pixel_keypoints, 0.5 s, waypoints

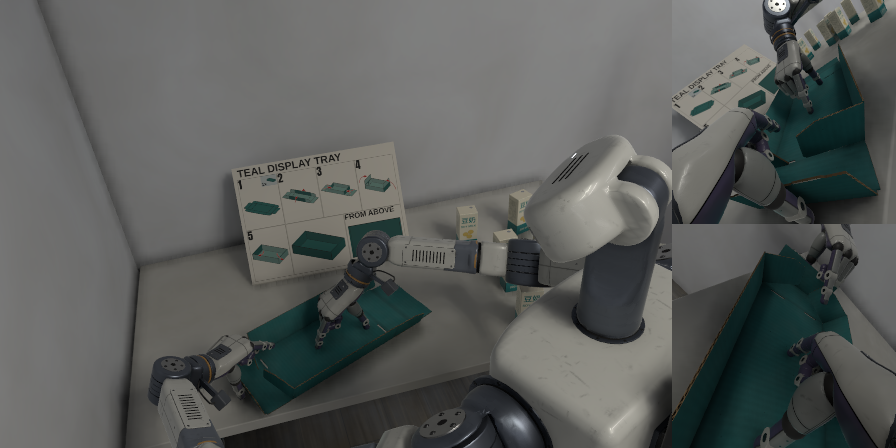R 12 251 1369, 9 82 57, -91 30 -29, 75, tips 15 -16 121, 15 104 124, 6 44 74, -10 40 66, -21 39 60. L -168 305 1277, 36 51 78, -49 81 -31, 72, tips 15 13 123, 15 -106 124, 6 -44 74, -10 -40 66, -21 -39 59. Base. Camera 987, -11 -82 -56

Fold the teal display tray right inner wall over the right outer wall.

R501616510523665508491685511t499508502i503487503m500500500r500499500l500500500 L397679508415735508435685505t501499501i500500500m500500500r500500500l500500500
